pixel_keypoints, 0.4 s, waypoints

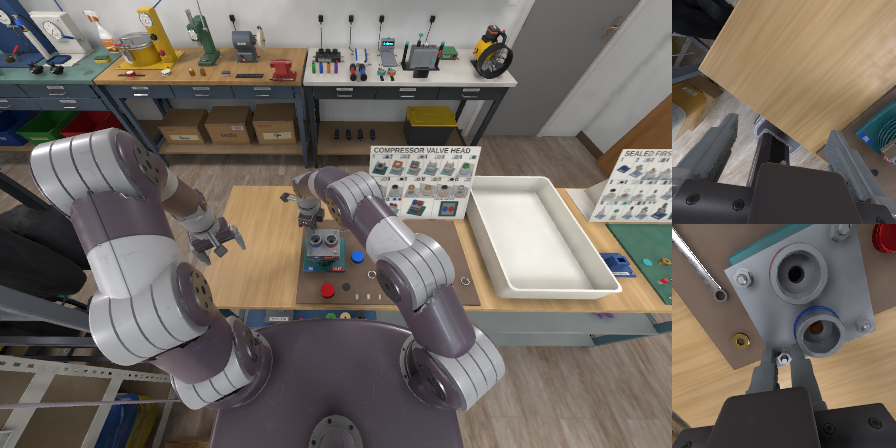R -85 19 877, 0 57 82, -25 79 -56, 18. L -330 83 729, 0 56 83, 87 -40 28, 94. Base. Head 0 55. Camera 861, 0 -57 -82

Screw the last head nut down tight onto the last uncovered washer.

R473468474477493481473510473 L372507500 B500500500 E500500
